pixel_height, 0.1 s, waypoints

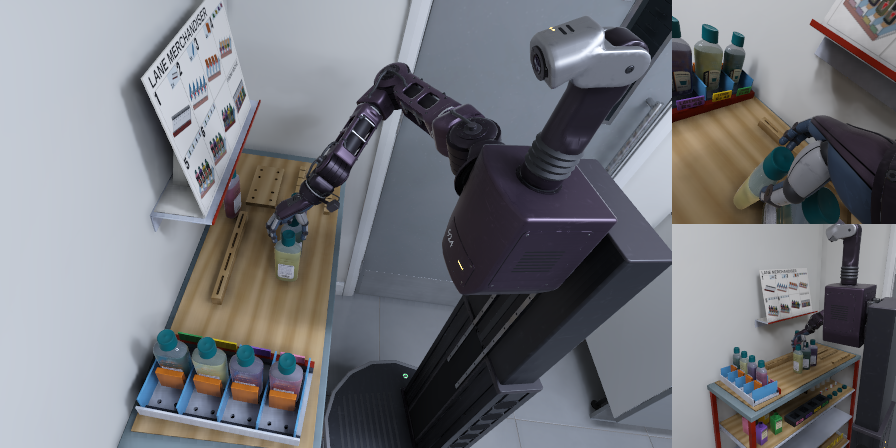R -24 780 667, 3 98 -20, -99 0 -14, 56, tips 13 5 104, 20 73 105, 5 73 105, -8 34 55, -18 33 50. Base. Camera 954, 9 73 68, 99 -12 0

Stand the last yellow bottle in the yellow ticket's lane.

R288236173500500500499t500500500i500500500m500500500r500500500l500500500 B500500500
